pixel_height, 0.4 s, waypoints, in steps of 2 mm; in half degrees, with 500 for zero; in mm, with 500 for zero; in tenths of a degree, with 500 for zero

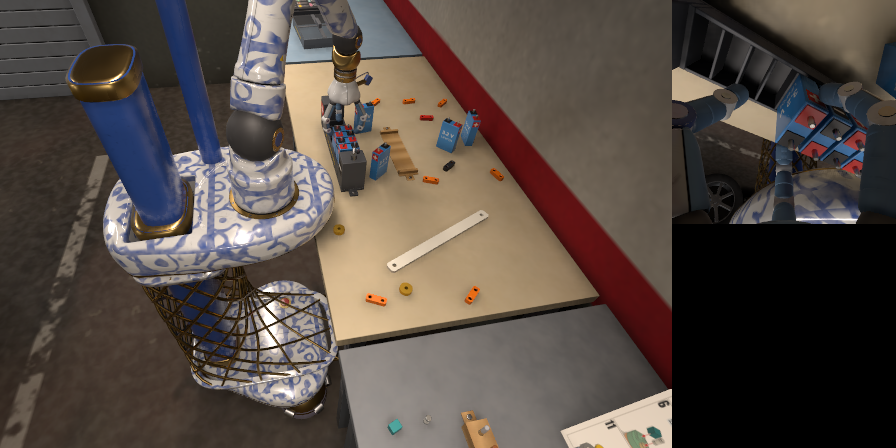R 38 657 962, -1 100 -1, 19 0 -98, 71, tips 0 -44 146, 38 21 146, -38 22 146. Base. Camera 1607, 2 75 66, 100 -3 0

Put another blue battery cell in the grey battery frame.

R343110496500499500509t500496500i504503500m496502500
